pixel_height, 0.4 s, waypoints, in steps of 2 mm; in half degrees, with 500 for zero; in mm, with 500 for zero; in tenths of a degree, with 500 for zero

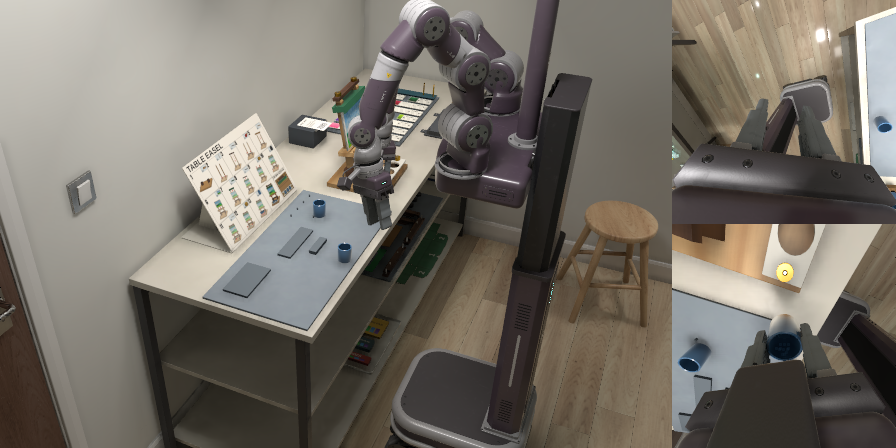R 144 1202 2074, -1 100 0, 100 1 9, 41. L 105 953 1432, 19 96 -19, -57 27 78, 40. Base. Camera 2112, 0 56 83, 100 0 0

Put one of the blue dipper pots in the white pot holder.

R389150462500544500497 L378220580500500500500 B500500500
